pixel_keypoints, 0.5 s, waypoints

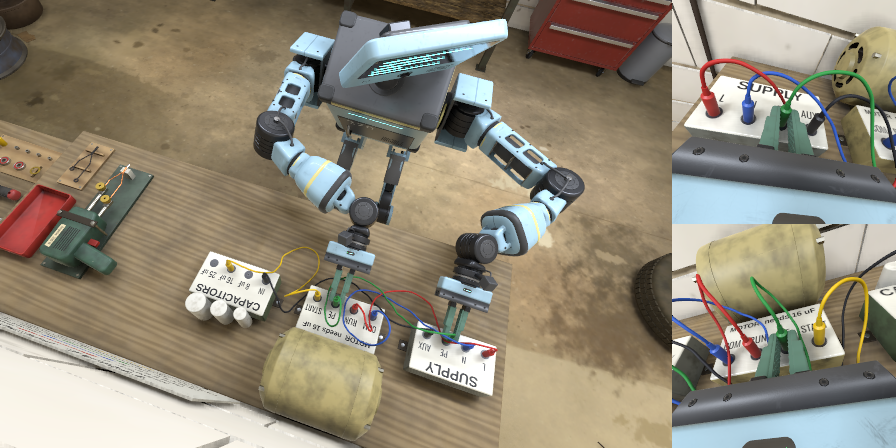R 3 172 808, -30 95 -10, -95 -29 11, 12. L 260 252 783, -32 94 -10, -95 -31 10, 12. Base. Camera 1777, 7 -47 -88

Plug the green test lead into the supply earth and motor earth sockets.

R515539510504613517496609515 L626593511606665517615669519 B500500500
